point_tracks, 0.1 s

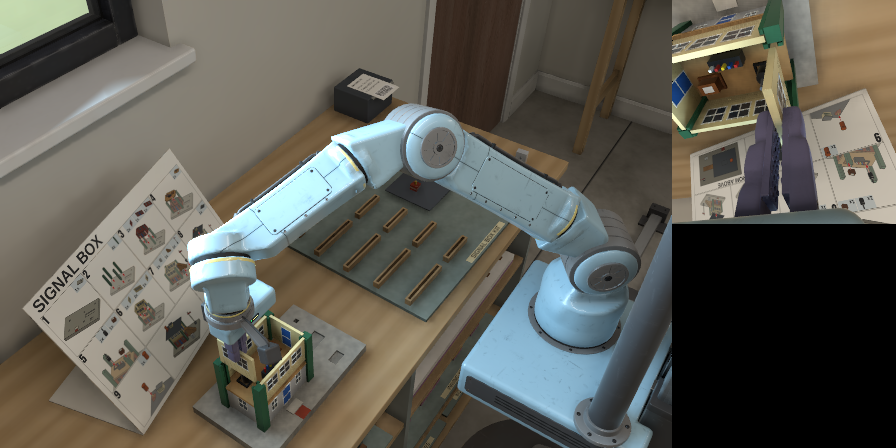R -150 192 1065, 0 73 68, -58 56 -60, 4. Base. Camera 1062, 0 -73 -68
0: (226.9, 297.9, 0.984)
1: (240.6, 345.2, 1.072)
2: (230.2, 355.7, 1.058)
base: (0.000, 0.000, 0.000)

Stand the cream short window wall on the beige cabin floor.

0: (226.7, 298.9, 0.985)
1: (239.6, 346.8, 1.073)
2: (230.8, 355.7, 1.061)
